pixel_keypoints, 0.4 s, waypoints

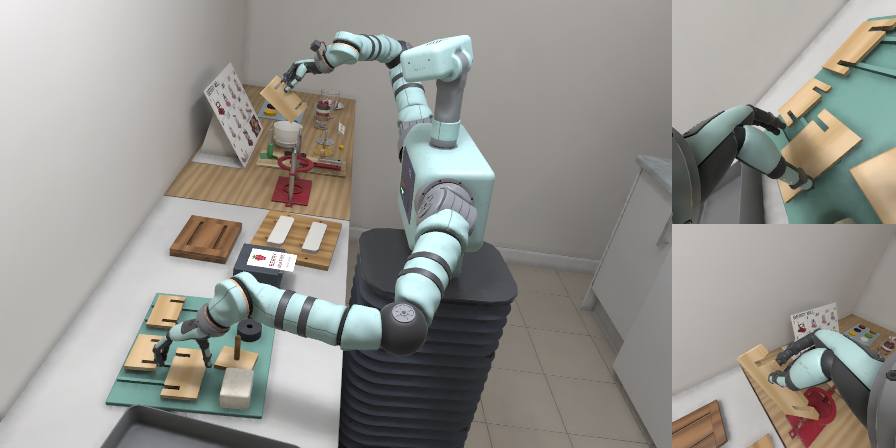R -138 -379 1561, -63 77 7, -48 -46 74, 2, tips 14 31 105, 20 46 104, 1 45 103. L -290 263 1084, -13 86 49, 99 12 6, 74, tips 13 4 105, 18 -83 106, 3 -83 106. Base. Camera 1710, 13 -87 -48

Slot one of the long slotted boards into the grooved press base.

R472258525446304508445304505t501524489i498488494m503490494 L350629500376705500324698500t501500500m500500500
